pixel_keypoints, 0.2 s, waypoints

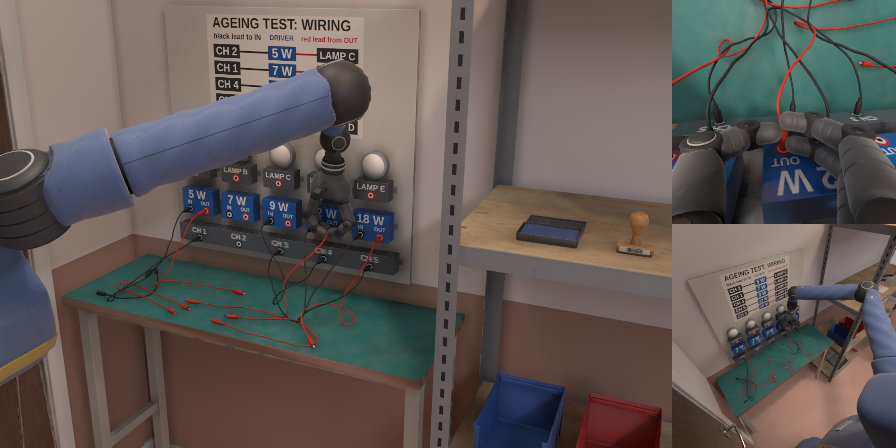R -22 26 1882, -8 90 43, -87 -27 42, 0, tips 0 -14 159, 15 4 160, -15 13 161. Base. Camera 817, 0 -95 -32

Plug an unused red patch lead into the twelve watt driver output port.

R494451501494515501487512501t500498498i500508498m500502497 B500500500
